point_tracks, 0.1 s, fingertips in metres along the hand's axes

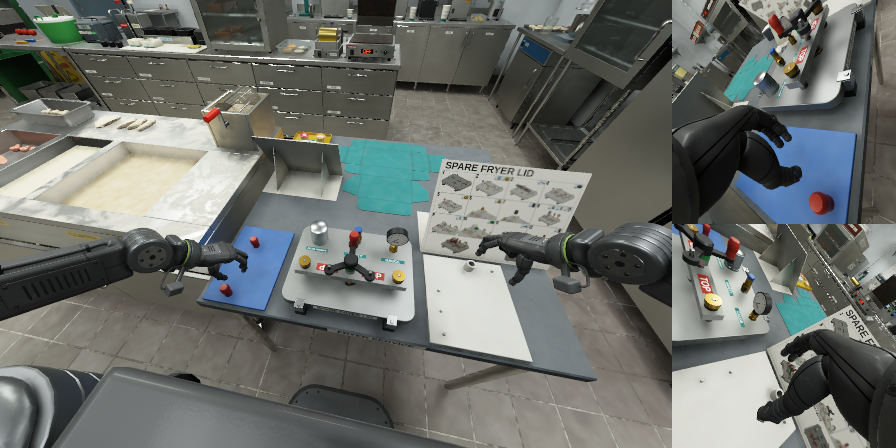R 355 91 495, 0 65 76, -42 -69 59, 70, tips 13 -2 105, 20 80 106, 5 81 105, -8 33 56, -18 33 50. L -265 125 579, 1 65 76, -79 47 -39, 33, tips 12 -17 104, 20 -62 105, 5 -62 105, -8 -34 55, -18 -33 50. Base. Camera 1435, 0 -65 -76
0: (532.3, 230.3, 0.404)
1: (514.1, 281.5, 0.468)
2: (479.6, 249.1, 0.521)
3 thumb: (0.013, -0.002, 0.105)
4 index: (0.020, 0.080, 0.106)
5 middle: (0.005, 0.081, 0.105)
6 ring: (-0.008, 0.033, 0.056)
7 little: (-0.018, 0.033, 0.050)
10: (212.8, 244.2, 0.488)
11: (222.3, 277.0, 0.568)
12: (242.1, 265.7, 0.589)
13 thumb: (0.012, -0.017, 0.104)
14 index: (0.020, -0.062, 0.105)
15 middle: (0.005, -0.062, 0.105)
16 ring: (-0.008, -0.034, 0.055)
17 little: (-0.018, -0.033, 0.050)
base: (0.000, 0.000, 0.000)

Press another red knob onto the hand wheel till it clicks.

0: (532.4, 230.2, 0.404)
1: (514.3, 281.5, 0.468)
2: (479.8, 249.0, 0.521)
3 thumb: (0.013, -0.001, 0.105)
6 ring: (-0.009, 0.033, 0.056)
10: (196.5, 254.4, 0.501)
11: (207.6, 285.1, 0.581)
12: (227.8, 273.7, 0.602)
17 little: (-0.017, -0.033, 0.049)
